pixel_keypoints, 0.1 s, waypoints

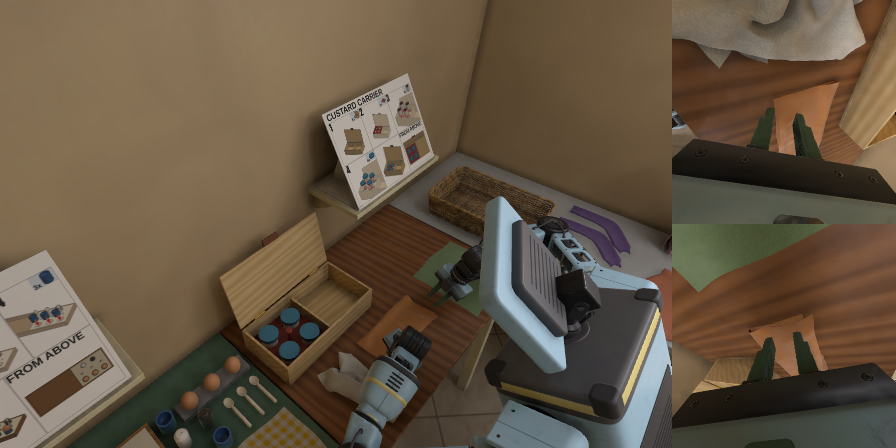R 321 244 1380, -48 66 59, 54 74 -39, 26. L 166 383 1217, -10 43 90, -51 -80 32, 27. Base. Camera 1141, 0 -76 -65

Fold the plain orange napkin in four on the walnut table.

R613571498588594506597615497 L565677500553680500561707493 B500500500
